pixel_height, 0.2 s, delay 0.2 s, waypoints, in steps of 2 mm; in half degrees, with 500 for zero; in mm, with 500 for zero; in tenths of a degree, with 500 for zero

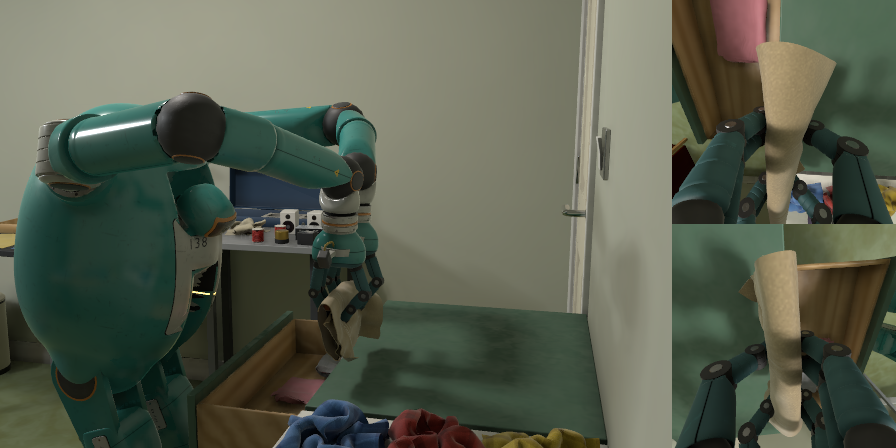R -1 370 1221, -4 100 8, -96 -6 28, 1, tips 0 -15 143, 12 3 145, -12 3 145. L 25 374 1311, -4 100 -6, 96 3 -27, 7, tips 0 18 144, 12 -3 145, -12 -10 146. Base. Camera 1299, 0 17 98, 100 1 0

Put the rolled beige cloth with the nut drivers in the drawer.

R324309465500500497499t500506498i500497499m500494498 L339297463499500497494t500492498i500503499m500510496 B500499500
